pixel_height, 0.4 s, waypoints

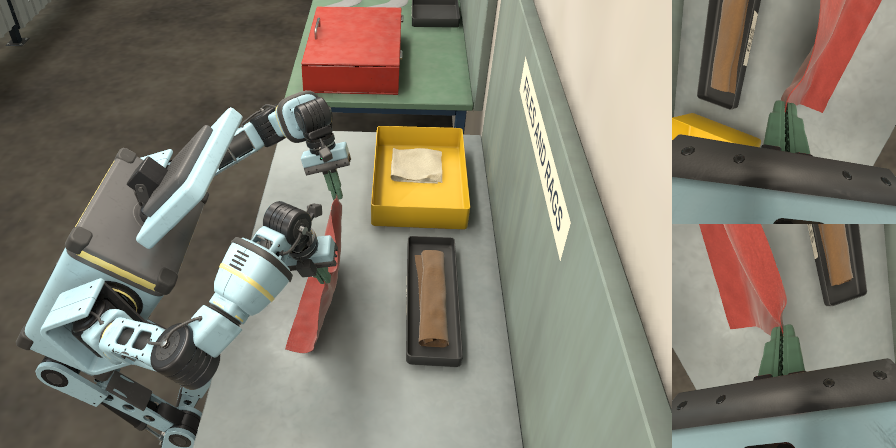R -51 1016 1002, 30 93 21, 95 -27 -16, 2. L -23 1019 1291, 25 93 -27, -96 27 2, 2. Base. Camera 1276, -2 65 76, 100 3 0

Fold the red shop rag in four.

R349296202489502496499 L358212199510498495498 B500500500
